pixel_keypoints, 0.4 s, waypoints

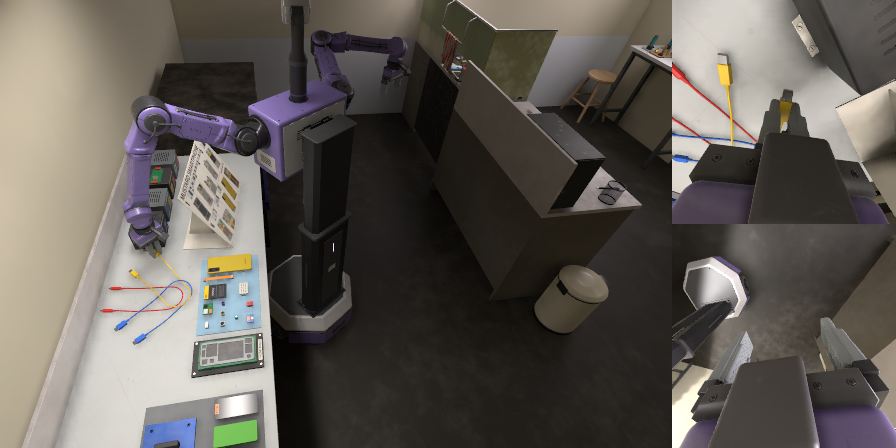R 259 -634 1816, -6 70 71, 69 -49 54, 94. L -663 104 1384, -6 70 71, 61 -53 58, 14. Base. Camera 1154, 6 -70 -71

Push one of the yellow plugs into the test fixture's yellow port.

R556266500 L299449505312484503308489507
